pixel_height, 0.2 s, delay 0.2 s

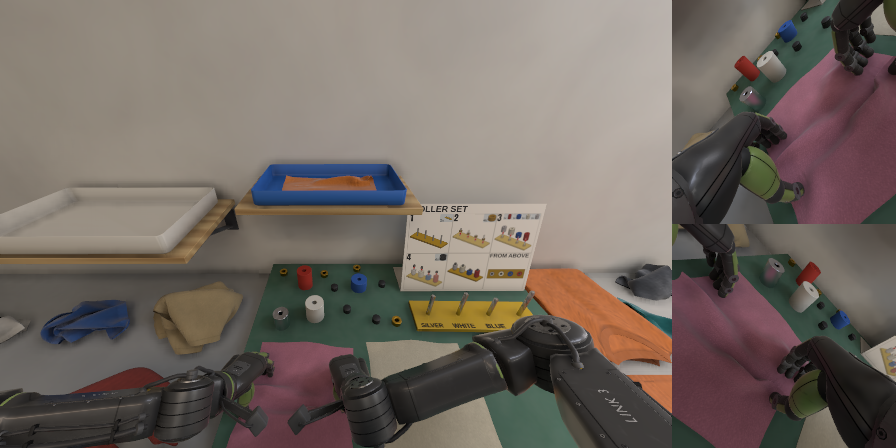R 11 597 246, 0 100 1, -21 -1 98, 29, tips 15 25 124, 21 68 125, 4 68 125, -13 67 122, -28 69 109. L -175 597 252, 0 100 2, -27 2 -96, 68, tips 15 -6 124, 21 -88 126, 4 -88 125, -12 -89 121, -28 -90 109. Base. Head 0 32. Camera 612, 0 52 85, 100 0 0

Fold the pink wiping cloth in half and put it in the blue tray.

R340393013500500500506t499496500i500502500m500502500r500504500l500504500 L258390014500500500501t499500499i500500500m500500500l500500500 E501500
